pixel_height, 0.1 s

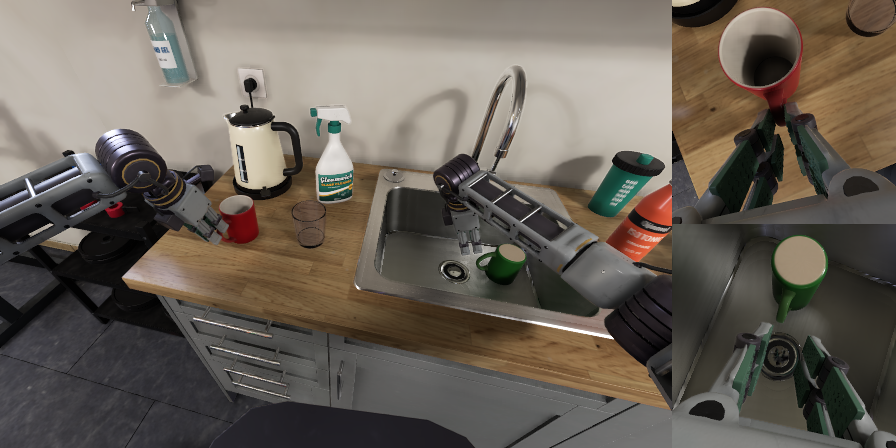R 361 556 559, 41 91 2, -14 8 -99, 36. L -268 429 468, 16 92 35, 92 0 -39, 14. Camera 685, 0 66 75, 100 0 0

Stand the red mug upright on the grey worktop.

R473241123493507497500 L212229256500500500486
